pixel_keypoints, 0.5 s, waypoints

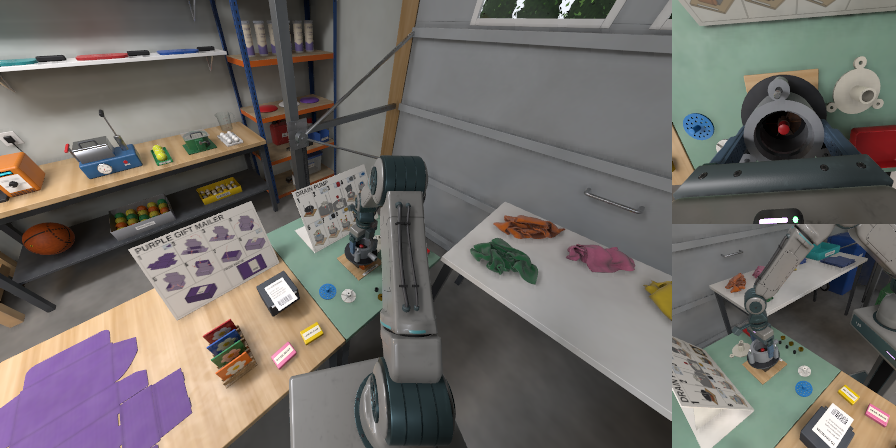R 109 88 950, 0 74 67, 78 -42 46, 95. Base. Camera 821, 0 -73 -68

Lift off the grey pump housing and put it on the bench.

R529478446517521453535504449 B500500500
